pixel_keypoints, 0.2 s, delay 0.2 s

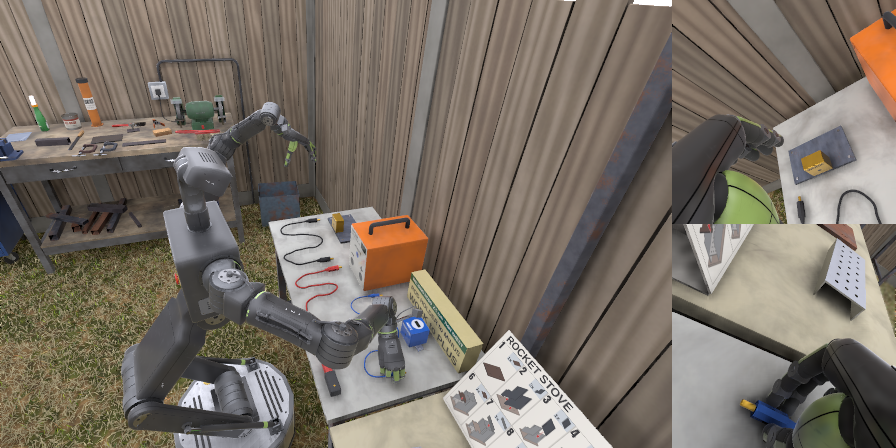R 190 474 1146, 7 82 57, 11 56 -82, 12, tips 15 32 125, 24 58 126, 6 60 126, -10 40 66, -22 39 60. L -140 -247 1424, -3 83 56, -88 24 -40, 96, tips 15 12 123, 21 -106 124, 4 -106 125, -13 -107 122, -28 -104 102. Base. Camera 1047, 3 -83 -56

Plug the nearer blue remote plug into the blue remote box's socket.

R559686501557716496558724505t502521492i498491496m500493496r500500498l501500498 L463361500 B500500500
